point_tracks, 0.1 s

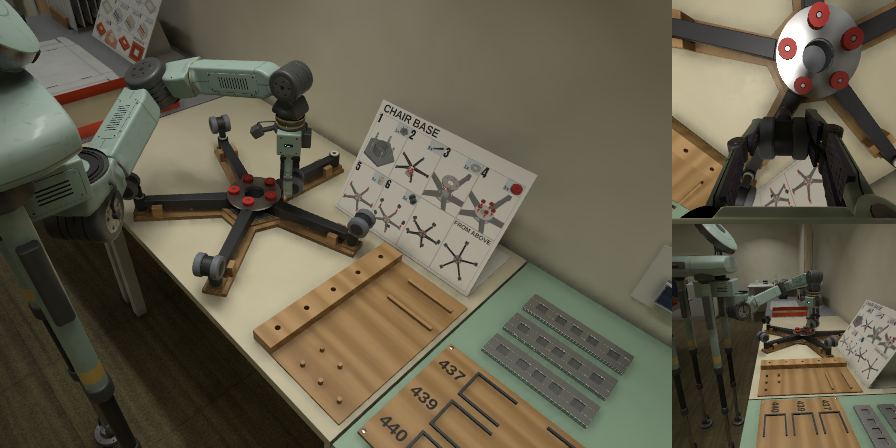R -111 -103 1157, -8 75 65, -1 -65 76, 52. Base. Camera 828, 6 -75 -66
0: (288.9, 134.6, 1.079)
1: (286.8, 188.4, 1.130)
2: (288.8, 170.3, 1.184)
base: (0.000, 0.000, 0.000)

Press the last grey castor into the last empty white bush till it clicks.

0: (296.3, 120.6, 1.127)
1: (296.9, 171.6, 1.182)
2: (293.6, 157.0, 1.228)
